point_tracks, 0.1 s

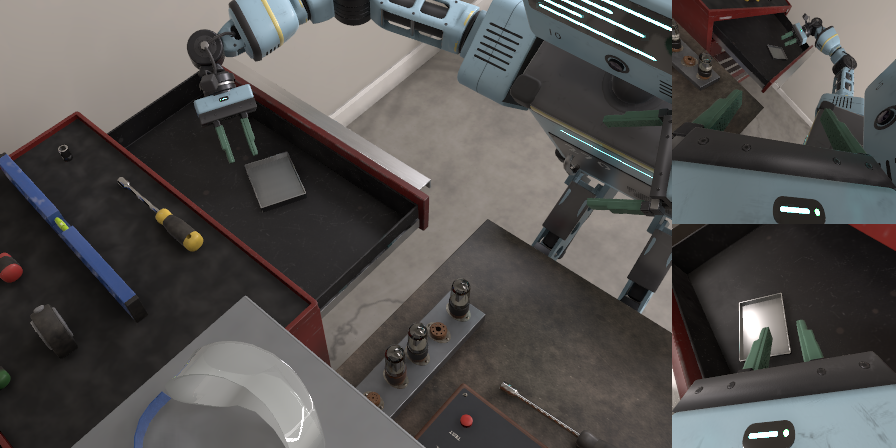R -183 -137 1377, 32 94 5, -93 33 -16, 36. L 368 -84 966, -73 -6 68, 26 -95 19, 110. Camera 1052, -8 -61 -79
0: (220.4, 93.5, 1.371)
1: (254.5, 148.0, 1.381)
2: (227.3, 156.9, 1.372)
10: (700.3, 161.2, 0.884)
11: (613.9, 117.3, 0.978)
12: (596.3, 206.1, 0.954)

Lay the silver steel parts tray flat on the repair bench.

0: (226.2, 109.6, 1.385)
1: (259.6, 163.6, 1.394)
2: (232.6, 172.4, 1.386)
10: (700.1, 161.2, 0.884)
11: (613.7, 117.3, 0.978)
12: (596.2, 206.2, 0.954)
